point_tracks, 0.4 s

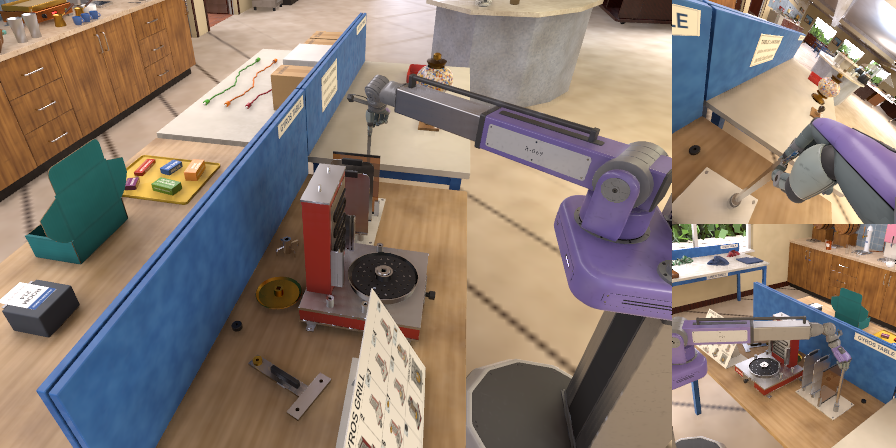R 124 -333 1660, -10 79 60, 23 -57 79, 0, tips 15 39 122, 16 61 122, 6 36 85, -8 30 76, -18 31 68. Base. Camera 1021, -1 -81 -59
0: (374.5, 98.6, 1.588)
1: (369.0, 131.6, 1.653)
2: (369.9, 129.3, 1.668)
3: (0.015, 0.039, 0.122)
4: (0.016, 0.061, 0.122)
5: (0.006, 0.036, 0.085)
6: (-0.008, 0.030, 0.076)
7: (-0.018, 0.031, 0.068)
base: (0.000, 0.000, 0.000)

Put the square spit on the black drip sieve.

0: (374.5, 96.8, 1.584)
1: (369.0, 129.9, 1.649)
2: (369.9, 127.7, 1.665)
3: (0.018, 0.061, 0.112)
4: (0.020, 0.041, 0.115)
5: (0.007, 0.033, 0.080)
6: (-0.008, 0.029, 0.071)
7: (-0.015, 0.030, 0.062)
